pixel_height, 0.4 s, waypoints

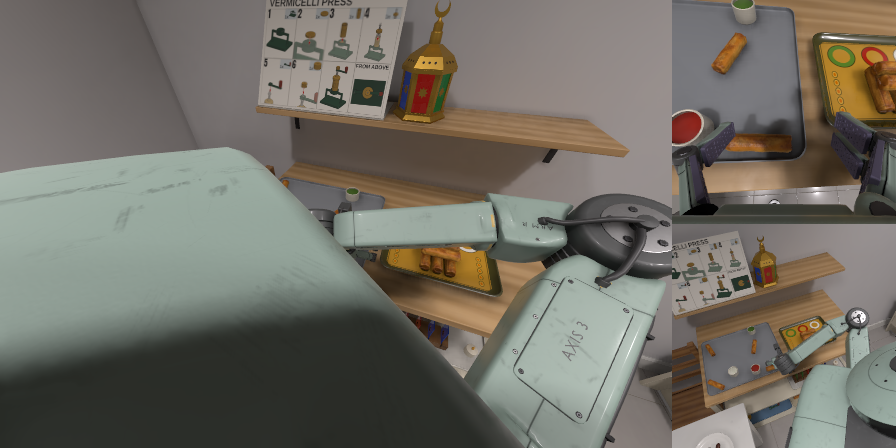R 39 443 396, 29 77 57, 93 -7 -37, 114. Base. Head 58 42. Camera 516, 0 67 74, 100 0 0

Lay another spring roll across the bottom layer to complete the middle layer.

R336250056499501501500 B500500500
